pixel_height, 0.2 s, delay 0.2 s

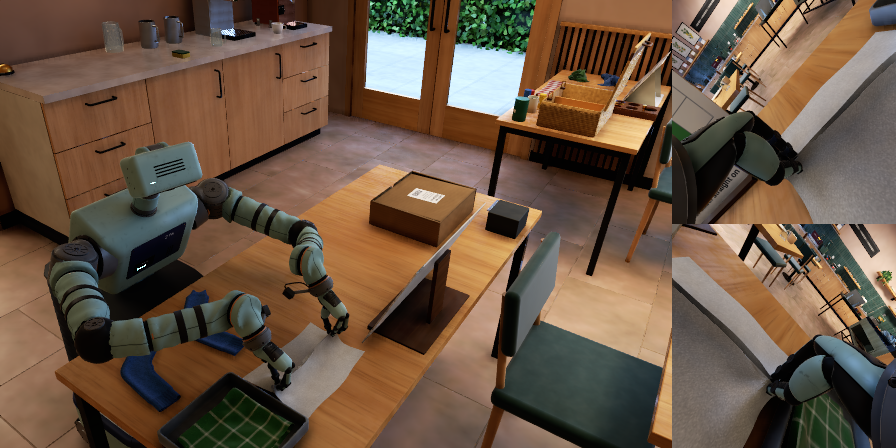R -100 929 875, 1 100 -1, 83 -2 -56, 0, tips 13 26 105, 18 38 104, 4 36 104. L 21 930 1050, 2 100 -1, -83 2 56, 0, tips 13 -22 104, 17 -34 102, 4 -33 102. Base. Camera 968, 1 50 87, 100 -2 0

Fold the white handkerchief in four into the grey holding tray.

R283376066498500498500t504537481i496478486m501490493 L337325065499500498500t504466484i497518488m500505495 B500500500
